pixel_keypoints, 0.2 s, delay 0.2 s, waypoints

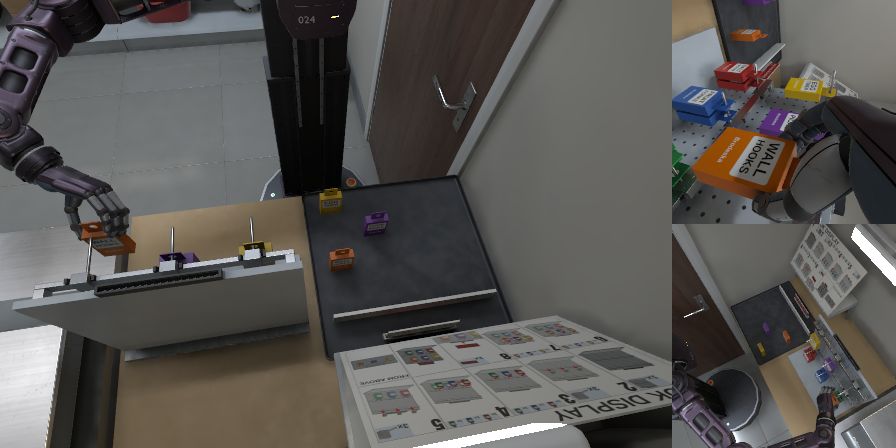R -392 12 639, 11 96 28, 98 -14 11, 48, tips 12 10 104, 17 70 105, 3 70 105, -11 64 103, -23 65 91. Base. Camera 1768, 4 -46 -89

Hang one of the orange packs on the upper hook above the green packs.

R243406496248516498281509496t502521497i501488499m500491499r500500500l500500500 B500500500
